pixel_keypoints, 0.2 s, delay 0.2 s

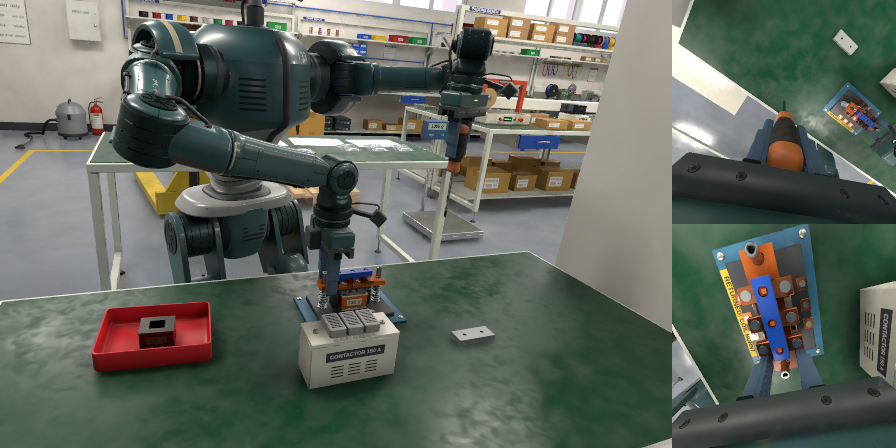R -16 110 849, -7 94 35, 35 35 -87, 30. L 253 -154 956, -8 93 35, -71 20 -67, 29. Base. Camera 470, 8 -93 -35

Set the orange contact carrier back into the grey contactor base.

R495497502484575509496599493 L628302500616390510620389490 B500500500
